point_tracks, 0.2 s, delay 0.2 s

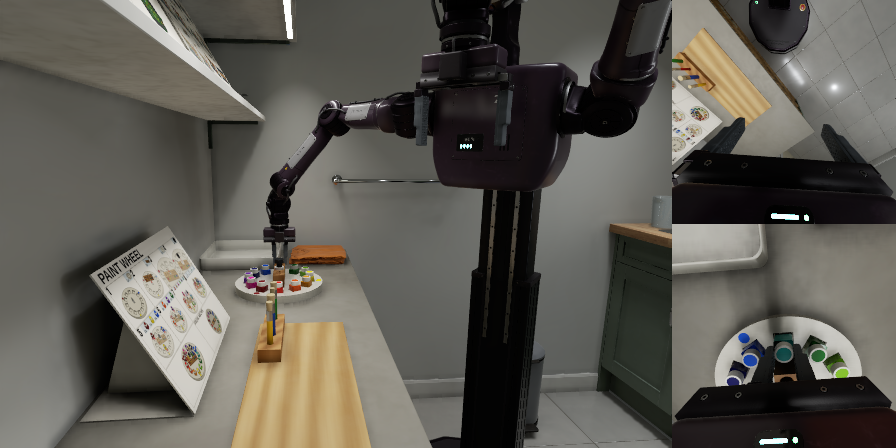R -201 132 1481, 0 99 17, 99 -1 10, 25. L 182 -128 612, -1 98 18, 78 12 -62, 110. Base. Camera 470, 1 -98 -18
0: (278.5, 227.0, 1.461)
1: (272.8, 260.0, 1.479)
2: (285.5, 259.7, 1.483)
10: (462.6, 51.1, 0.591)
11: (502.5, 136.2, 0.572)
12: (418.0, 137.1, 0.653)
base: (0.000, 0.000, 0.000)

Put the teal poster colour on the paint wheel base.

0: (278.6, 229.9, 1.463)
1: (276.4, 262.7, 1.483)
2: (282.1, 262.6, 1.485)
10: (462.6, 51.2, 0.591)
11: (502.5, 136.3, 0.572)
12: (418.0, 137.1, 0.652)
